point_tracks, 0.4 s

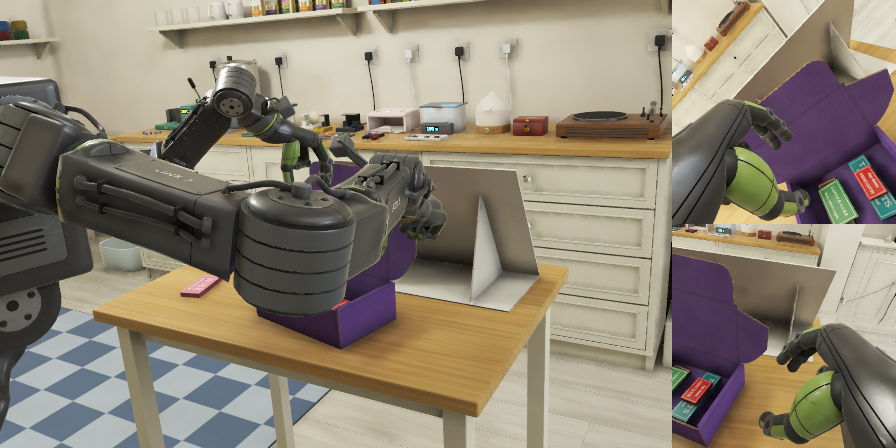R 90 23 989, -21 67 71, 67 -44 60, 54, tips 15 13 125, 23 82 125, 6 82 125, -10 40 65, -21 39 59. L -49 -69 1165, 16 92 36, -72 35 -60, 54, tips 15 -11 125, 24 -81 126, 6 -80 125, -10 -40 66, -21 -39 59. Base. Camera 1335, -8 -95 -29
0: (416.9, 182.7, 0.903)
1: (378.6, 249.3, 0.967)
2: (408.1, 227.6, 1.011)
3: (0.015, 0.013, 0.125)
4: (0.023, 0.082, 0.125)
5: (0.006, 0.082, 0.125)
6: (-0.010, 0.040, 0.065)
7: (-0.021, 0.039, 0.059)
10: (296.3, 120.2, 1.122)
11: (292.6, 191.5, 1.143)
12: (322.9, 178.5, 1.187)
13: (0.015, -0.011, 0.125)
14: (0.024, -0.081, 0.126)
15: (0.006, -0.080, 0.125)
16: (-0.010, -0.040, 0.066)
17: (-0.021, -0.039, 0.059)
base: (0.000, 0.000, 0.000)

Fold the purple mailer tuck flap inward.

0: (428.6, 180.2, 0.950)
1: (388.7, 234.5, 1.027)
2: (418.2, 220.8, 1.058)
3: (0.015, 0.015, 0.124)
4: (0.023, 0.078, 0.125)
5: (0.006, 0.077, 0.125)
7: (-0.021, 0.039, 0.060)
10: (308.5, 100.3, 1.134)
11: (308.9, 170.2, 1.159)
12: (333.1, 159.1, 1.197)
13: (0.015, -0.018, 0.125)
14: (0.024, -0.075, 0.126)
15: (0.006, -0.075, 0.125)
16: (-0.010, -0.041, 0.066)
17: (-0.021, -0.040, 0.060)
